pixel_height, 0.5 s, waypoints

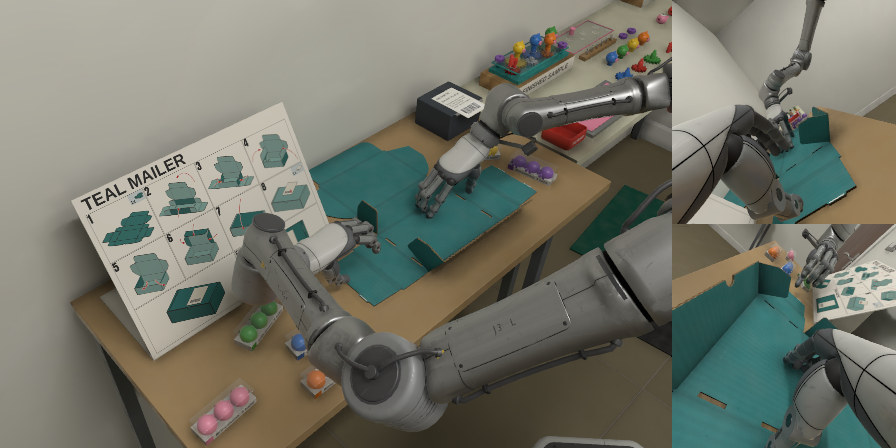R 245 902 1048, -9 99 8, -83 -3 -56, 104, tips 8 -13 132, 23 111 135, 5 111 134, -11 113 131. L 43 856 821, 43 81 40, -61 59 -53, 61, tips 12 -12 134, 25 -89 136, 6 -90 135, -11 -91 131. Base. Camera 916, 0 68 73, 100 0 0

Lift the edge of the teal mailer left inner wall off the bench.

R450206000499499498500t500504501i501500500m502500501r500500500 L358267047499500500500t500500500i500499500r500500500 B500500500
